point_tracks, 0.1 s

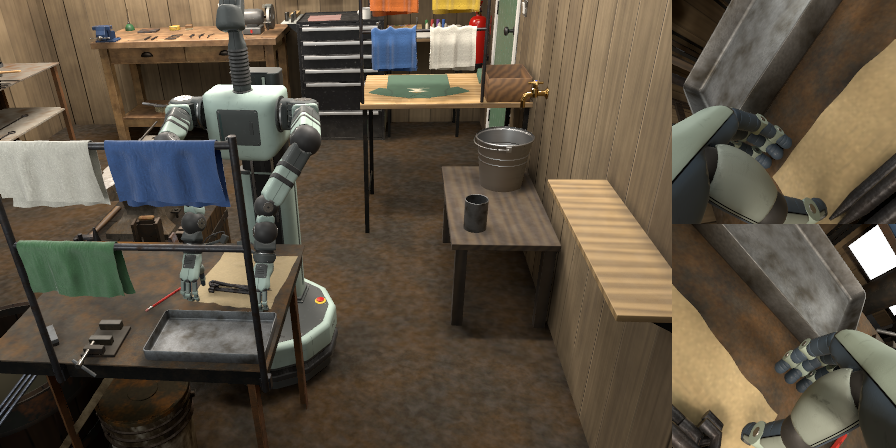R -401 195 1710, 7 78 62, -17 62 -76, 49, tips 12 8 105, 18 70 106, 3 70 105, -11 71 102. L -215 219 1691, 8 78 62, 17 -62 77, 50, tips 13 -8 104, 17 -71 105, 3 -71 105, -11 -71 102. Base. Camera 1724, -4 -88 -47
0: (189.1, 259.0, 1.635)
1: (202.6, 281.0, 1.736)
2: (194.3, 297.8, 1.683)
3: (0.012, 0.008, 0.105)
4: (0.018, 0.070, 0.106)
5: (0.003, 0.070, 0.105)
6: (-0.011, 0.071, 0.102)
10: (253.9, 268.1, 1.618)
11: (264.1, 290.0, 1.718)
12: (257.7, 307.4, 1.664)
13: (0.013, -0.008, 0.104)
14: (0.017, -0.071, 0.105)
15: (0.003, -0.071, 0.105)
16: (-0.011, -0.071, 0.102)
base: (0.000, 0.000, 0.000)

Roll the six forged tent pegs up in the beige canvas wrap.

0: (189.2, 259.0, 1.635)
1: (202.6, 281.0, 1.736)
2: (194.3, 297.9, 1.683)
5: (0.003, 0.071, 0.105)
10: (254.4, 267.4, 1.623)
11: (264.6, 289.1, 1.724)
12: (258.3, 306.5, 1.670)
14: (0.017, -0.070, 0.106)
15: (0.004, -0.070, 0.105)
